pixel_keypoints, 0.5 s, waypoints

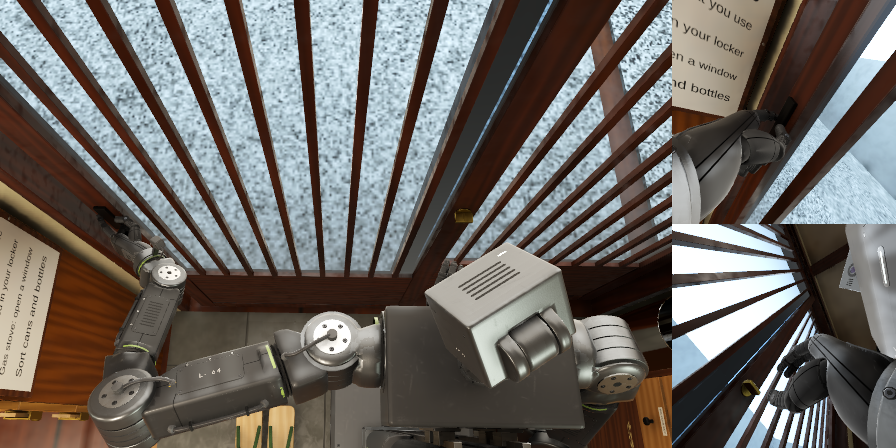R 221 88 1037, 35 -88 32, -7 -36 -93, 26, tips 13 21 104, 18 59 105, 4 59 105, -11 60 102, -23 61 92. L -432 -14 1116, -5 -73 68, 100 -3 3, 0, tips 28 -65 79, 24 -107 94, 5 -33 54, -8 -32 49, -18 -31 46. Camera 1982, 0 -35 -94

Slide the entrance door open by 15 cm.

R593649500608569503612559498t500500500i500500500m500500500r500500500l500500500 L323553500338487500329488500t500499500i502532511m500500500r500500500l500500500
